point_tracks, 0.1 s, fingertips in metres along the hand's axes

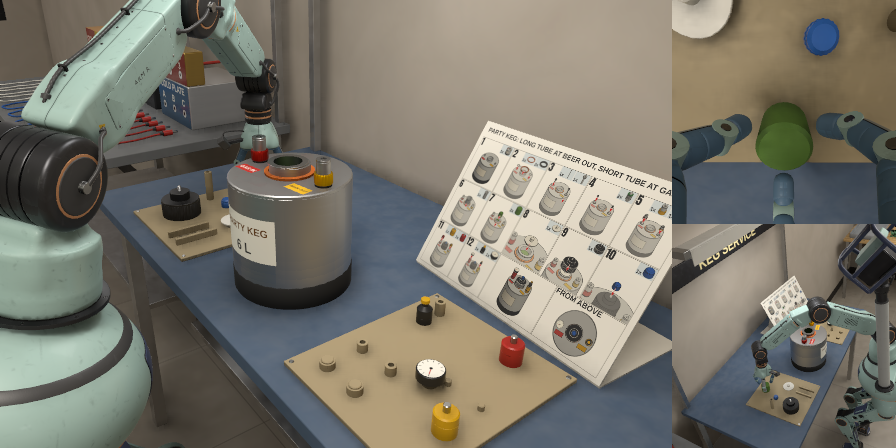R -175 -96 1366, -1 90 43, -11 -43 90, 57, tips 0 -36 146, 32 18 147, -32 18 147. Base. Camera 556, 1 -90 -43
0: (258.2, 132.9, 1.315)
1: (260.5, 188.5, 1.332)
2: (260.7, 176.5, 1.401)
3 thumb: (0.000, -0.036, 0.146)
4 index: (0.032, 0.018, 0.147)
5 middle: (-0.032, 0.018, 0.147)
base: (0.000, 0.000, 0.000)

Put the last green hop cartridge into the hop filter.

0: (258.1, 132.9, 1.314)
1: (260.5, 187.0, 1.340)
2: (260.6, 177.8, 1.393)
3 thumb: (0.000, -0.026, 0.147)
4 index: (0.023, 0.013, 0.147)
5 middle: (-0.023, 0.013, 0.147)
